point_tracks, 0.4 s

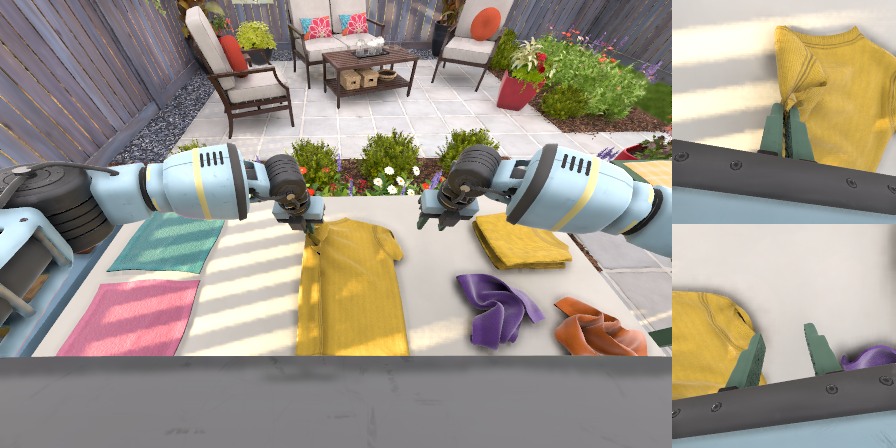R 248 3 595, 0 47 88, 100 6 -3, 45. L -73 13 618, 12 47 87, 99 2 -15, 5. Base. Head 0 52. Camera 1362, 0 -62 -78
0: (450.7, 198.1, 0.489)
1: (417.5, 223.3, 0.596)
2: (442.7, 224.8, 0.594)
10: (296.0, 203.5, 0.513)
11: (312.5, 227.9, 0.616)
12: (303.4, 227.7, 0.620)
base: (0.000, 0.000, 0.000)
head: (-0.001, 0.899)

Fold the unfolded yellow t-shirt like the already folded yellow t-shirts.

0: (450.6, 198.2, 0.489)
1: (417.5, 223.3, 0.596)
2: (442.6, 224.8, 0.594)
10: (277.4, 201.2, 0.512)
11: (300.5, 225.6, 0.613)
12: (291.8, 225.7, 0.618)
head: (0.001, 0.898)
